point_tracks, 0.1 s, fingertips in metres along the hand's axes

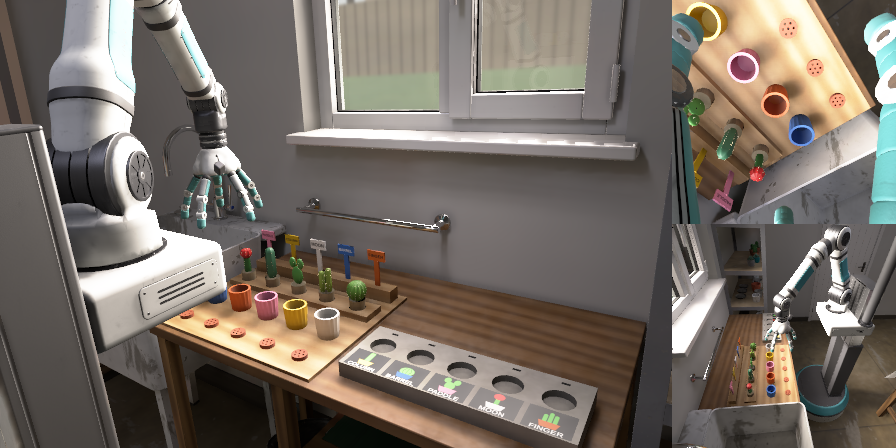R -261 -30 1162, 7 95 30, -80 -13 59, 158, tips 0 -90 147, 85 -28 147, 53 73 147, -53 73 147, -85 -28 147. Base. Camera 1383, -7 -95 -31
0: (214.9, 158.7, 1.126)
1: (249.0, 214.5, 1.110)
2: (197.7, 205.9, 1.215)
3 thumb: (0.000, -0.090, 0.147)
4 index: (0.085, -0.028, 0.147)
5 middle: (0.053, 0.073, 0.147)
6 ring: (-0.053, 0.073, 0.147)
7 little: (-0.085, -0.028, 0.147)
base: (0.000, 0.000, 0.000)

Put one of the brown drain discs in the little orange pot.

0: (215.2, 158.5, 1.125)
1: (249.3, 214.4, 1.109)
2: (197.9, 205.6, 1.213)
base: (0.009, 0.009, 0.022)
